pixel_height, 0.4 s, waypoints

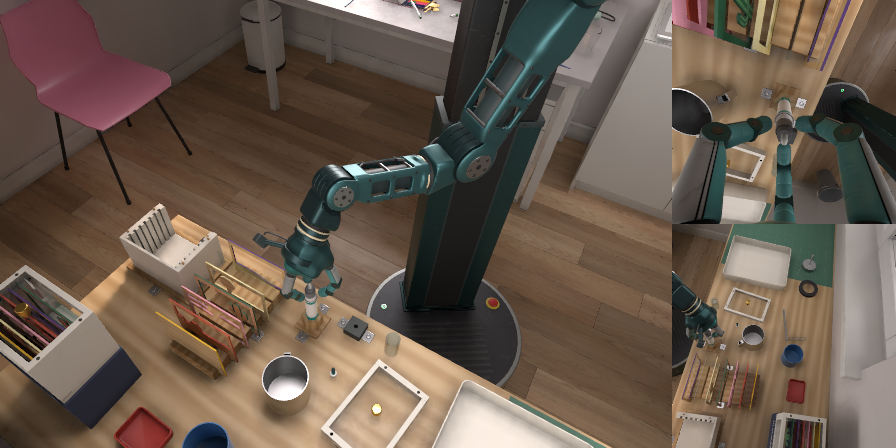R -55 818 538, 0 100 0, 72 0 69, 33, tips 0 -25 151, 21 12 151, -22 12 152. Base. Camera 959, 0 76 65, 100 0 0

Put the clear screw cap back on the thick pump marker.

R314276185500467500509t500496500i505503500m496503500 B500500500
